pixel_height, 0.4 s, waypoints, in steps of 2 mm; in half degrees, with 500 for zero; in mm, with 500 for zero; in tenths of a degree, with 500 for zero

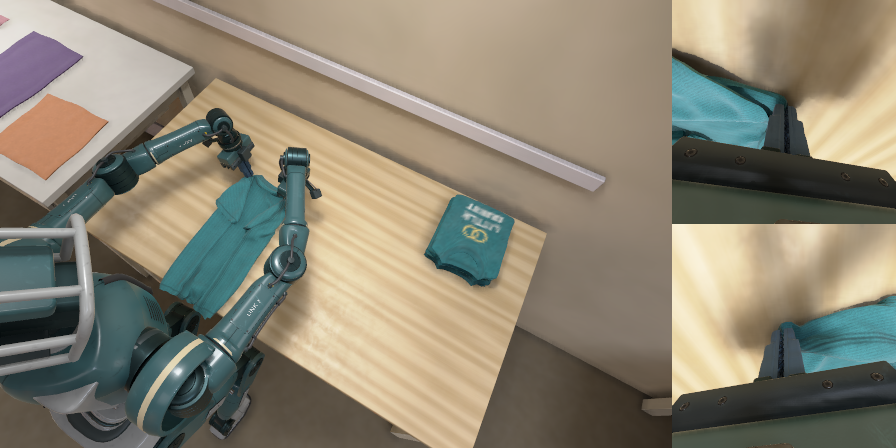R -106 1019 620, -13 99 2, -47 -5 -88, 3. L -251 1019 713, 24 96 -16, 48 2 88, 3. Base. Camera 1844, 3 89 46, 100 -3 0

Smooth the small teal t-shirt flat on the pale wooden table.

R291198412499500499511 L248172412500500500511 B500500500
